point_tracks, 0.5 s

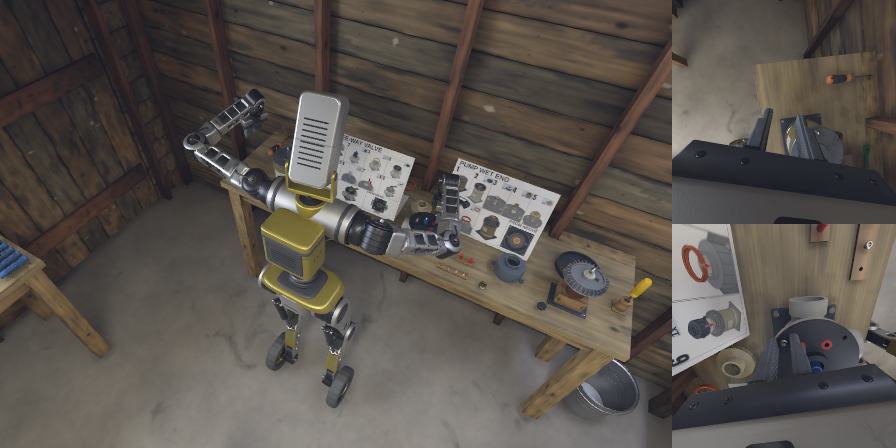R 430 -22 1697, -3 67 75, -33 70 -64, 18. L -365 -395 1734, -27 40 87, 75 -48 45, 32. Base. Camera 1352, 2 -67 -75
0: (444.2, 197.3, 1.607)
1: (438.3, 214.6, 1.709)
2: (436.8, 220.8, 1.685)
10: (252.3, 113.0, 1.629)
11: (254.9, 128.6, 1.746)
12: (244.6, 133.2, 1.723)
base: (0.000, 0.000, 0.000)

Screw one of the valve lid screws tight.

0: (444.2, 197.4, 1.608)
1: (433.8, 215.4, 1.705)
2: (441.2, 220.1, 1.689)
